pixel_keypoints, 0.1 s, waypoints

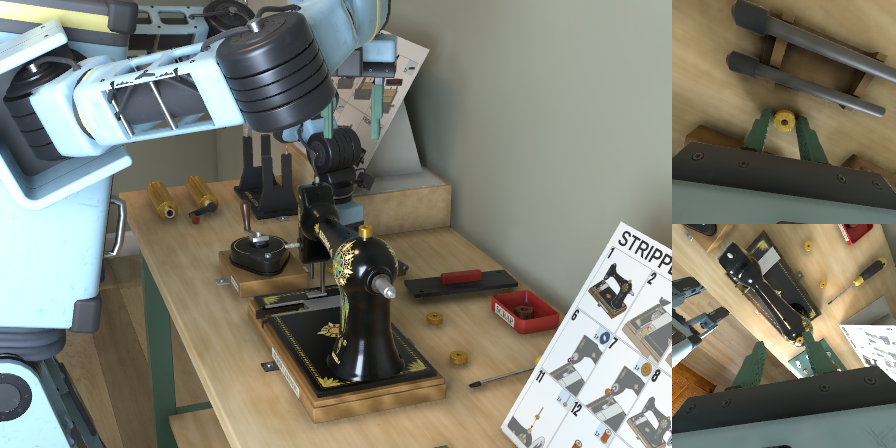R 21 -125 1310, 0 94 35, 99 4 -11, 50. L -4 70 1745, 0 93 36, 58 29 -76, 35. Base. Camera 696, 0 -94 -35

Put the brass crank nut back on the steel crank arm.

R515220501488355501542358500 L497461500500560508494555492 B500500500
